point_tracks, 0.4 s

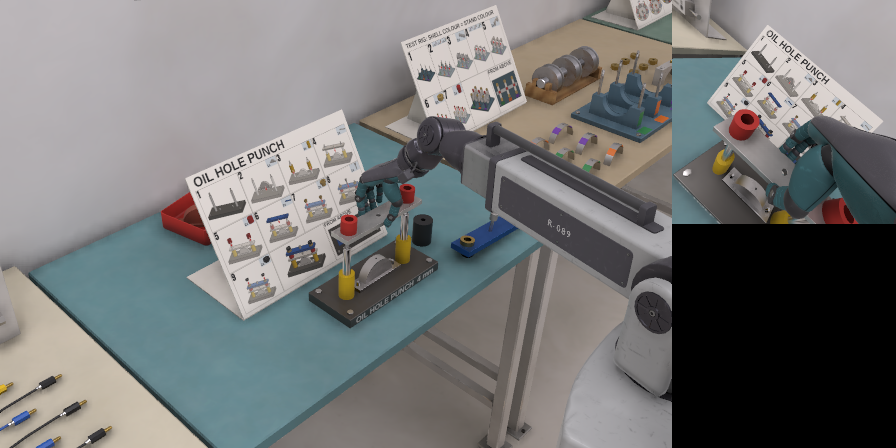R 78 -17 1544, -6 86 51, -80 -34 48, 39, tips 14 20 122, 22 74 123, 4 72 123, -12 70 119, -28 69 107. Base. Camera 1858, 0 -82 -57
0: (380.0, 159.7, 1.482)
1: (387.0, 219.7, 1.529)
2: (362.3, 209.6, 1.558)
3: (0.014, 0.020, 0.122)
4: (0.022, 0.074, 0.123)
5: (0.004, 0.072, 0.123)
6: (-0.012, 0.070, 0.119)
7: (-0.028, 0.069, 0.107)
base: (0.000, 0.000, 0.000)

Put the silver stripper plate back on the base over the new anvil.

0: (377.3, 163.0, 1.483)
1: (382.6, 221.0, 1.535)
2: (364.3, 213.5, 1.557)
3: (0.016, 0.049, 0.112)
4: (0.021, 0.057, 0.119)
5: (0.005, 0.062, 0.120)
6: (-0.012, 0.065, 0.119)
7: (-0.028, 0.068, 0.107)
